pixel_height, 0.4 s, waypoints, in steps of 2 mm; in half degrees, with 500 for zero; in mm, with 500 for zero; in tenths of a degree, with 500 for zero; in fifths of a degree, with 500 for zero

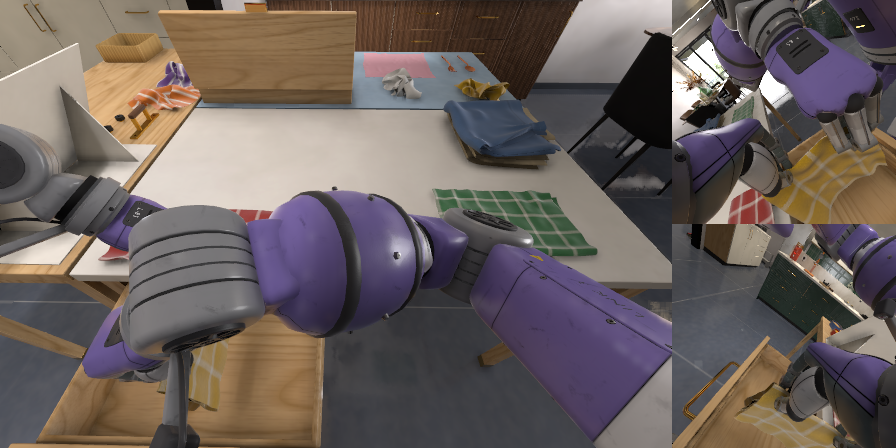R -187 338 65, 1 100 2, -100 1 0, 2, tips 15 40 123, 21 56 125, 4 56 125, -12 53 122. L -190 335 177, 1 100 2, -100 1 0, 0, tips 16 -42 122, 21 -58 125, 4 -57 124, -13 -54 122. Base. Head 0 50. Camera 1251, 0 77 64, 100 0 0

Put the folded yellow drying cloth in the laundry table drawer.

R140384411506499501498t501511496i499492497m500497499r500499500 L169307412506500501501t501493497i500506498m500502499r500500500 E501499
